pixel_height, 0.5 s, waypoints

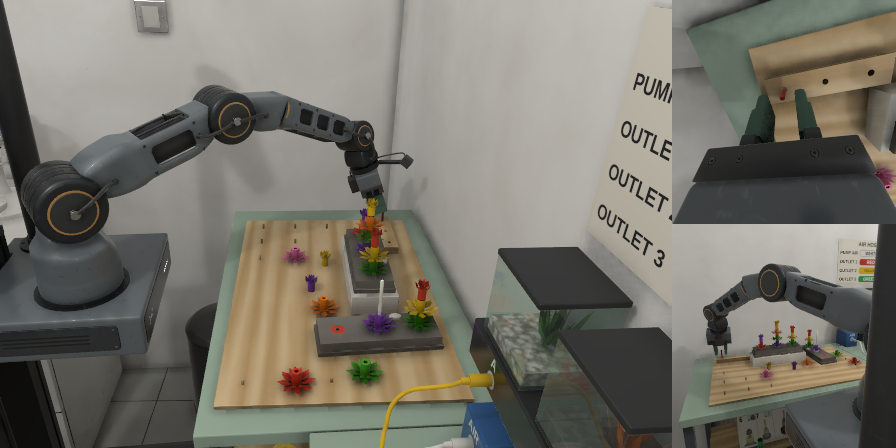R 120 545 1180, 35 93 1, 3 0 -100, 28. Base. Camera 613, 1 45 89, 100 -3 0

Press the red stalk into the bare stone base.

R377210052500500500496 B500500500
